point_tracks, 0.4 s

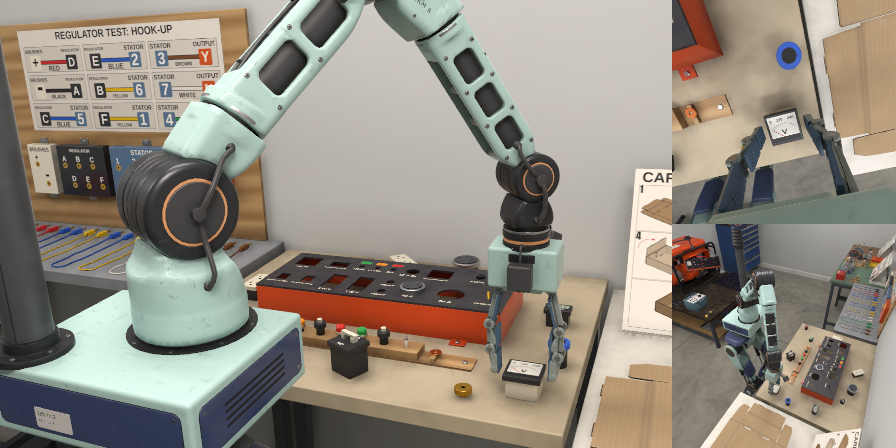R 276 201 1053, 6 96 28, 90 7 -42, 69. Base. Camera 560, -6 -96 -28
0: (524.4, 283.7, 1.019)
1: (493.2, 356.0, 1.071)
2: (554.7, 364.8, 1.034)
base: (0.000, 0.000, 0.000)

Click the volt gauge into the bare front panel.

0: (524.3, 284.2, 1.019)
1: (502.5, 357.7, 1.066)
2: (544.7, 363.8, 1.040)
